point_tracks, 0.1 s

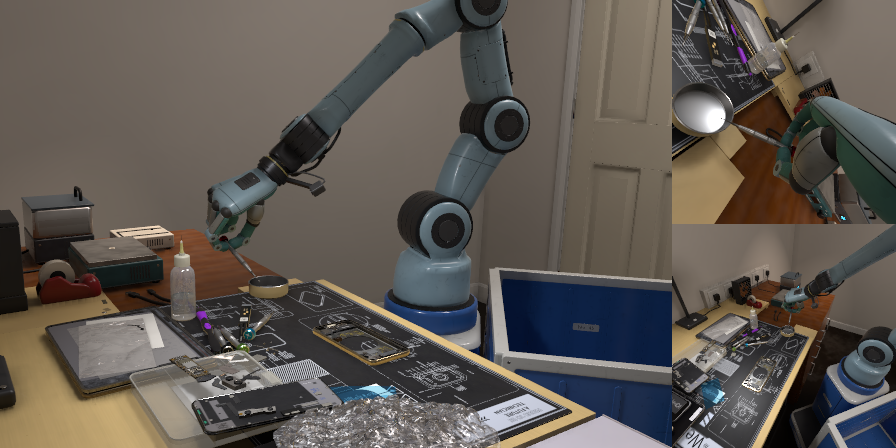R -212 49 1205, -34 85 40, -70 5 -72, 0, tips 21 45 127, 23 64 129, 8 53 75, -12 51 67, -26 49 61. Camera 361, 2 -98 -21
0: (241.5, 194.0, 1.158)
1: (228.1, 248.3, 1.213)
2: (219.5, 249.2, 1.198)
3: (0.021, 0.045, 0.127)
4: (0.023, 0.064, 0.129)
5: (0.008, 0.053, 0.075)
6: (-0.012, 0.051, 0.067)
7: (-0.026, 0.049, 0.061)

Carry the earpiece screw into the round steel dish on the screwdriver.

0: (240.7, 193.2, 1.159)
1: (227.4, 247.5, 1.214)
2: (218.8, 248.3, 1.199)
3: (0.024, 0.059, 0.120)
4: (0.025, 0.049, 0.120)
6: (-0.012, 0.052, 0.066)
7: (-0.025, 0.049, 0.061)
